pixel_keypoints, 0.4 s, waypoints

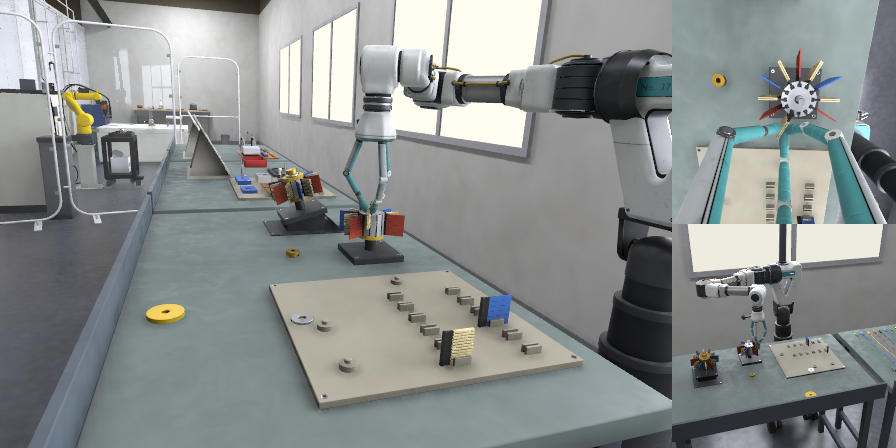R 75 -35 985, -4 96 27, 98 9 -17, 0, tips 0 -9 199, 4 3 199, -4 3 199. Base. Camera 1179, 4 -97 -25

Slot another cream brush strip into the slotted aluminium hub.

R536406505524488507541490504t500516494i480487489m519488490 B500500500
